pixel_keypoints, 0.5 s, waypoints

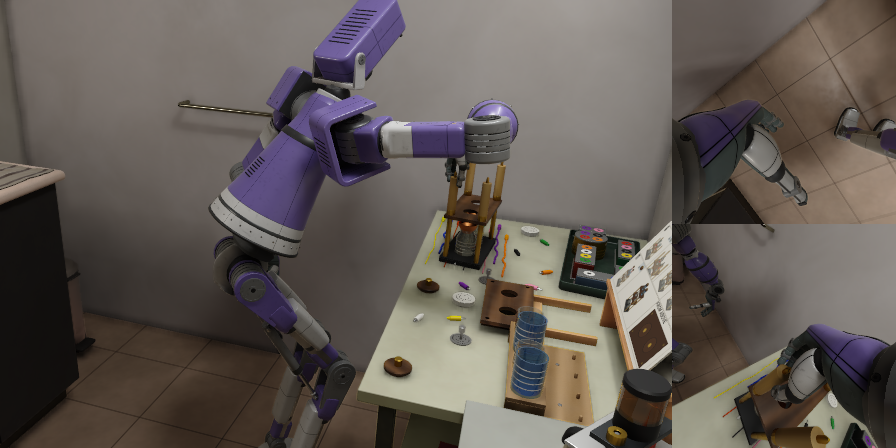R 335 -123 1722, -5 93 36, -22 -37 90, 33, tips 15 23 125, 23 71 125, 7 71 126, -10 40 66. L -248 240 2162, -28 82 -50, -4 -53 -85, 96, tips 15 12 123, 21 -106 124, 4 -106 125, -13 -107 122. Base. Camera 1512, 5 -93 -37

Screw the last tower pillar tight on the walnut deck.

R622370501627434510608431491t500500500i500499500m500500500r500501500 L440557500427589500431611500 B500500500
